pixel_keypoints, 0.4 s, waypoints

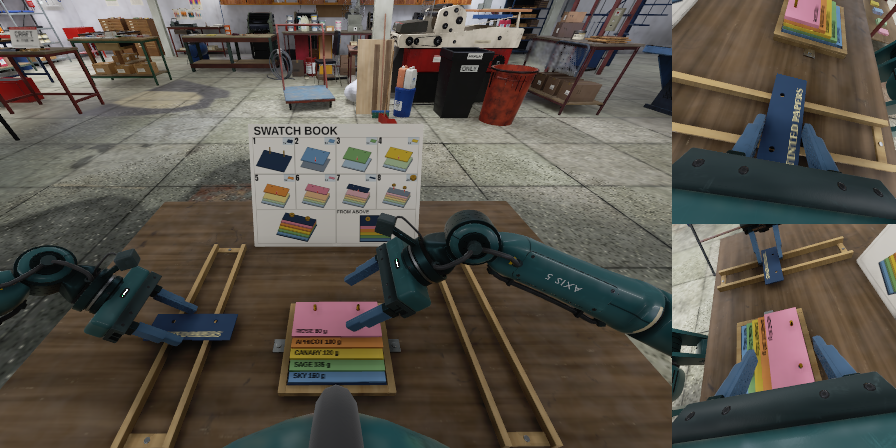R 30 128 442, -72 54 44, 0 -64 77, 78. L -284 183 483, 71 55 45, 1 63 -78, 52. Base. Head 0 39. Camera 478, 0 -77 -64

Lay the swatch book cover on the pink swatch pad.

R579561505519636535518584482 L274602493337668503352623485 B500500500
